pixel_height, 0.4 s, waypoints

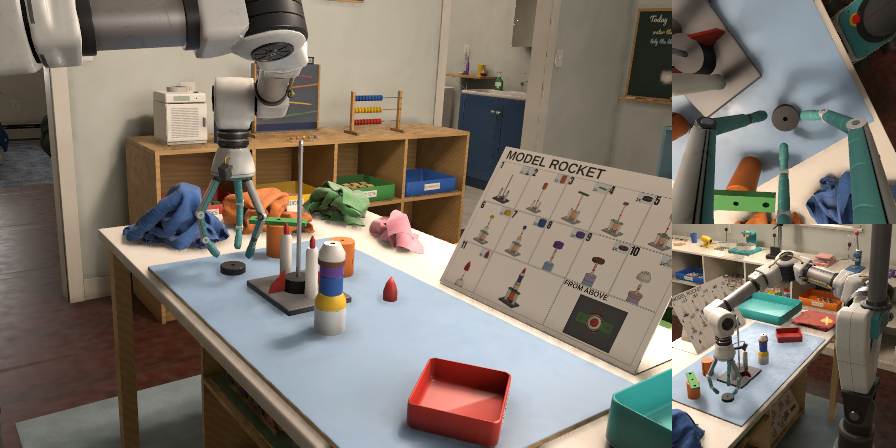R -185 400 1200, 0 100 0, -85 0 53, 59, tips 0 -36 200, 31 18 200, -31 18 200. Camera 456, 1 27 96, 100 -4 0

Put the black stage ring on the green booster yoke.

R232265022500506500501t500500500i500500500m500500500
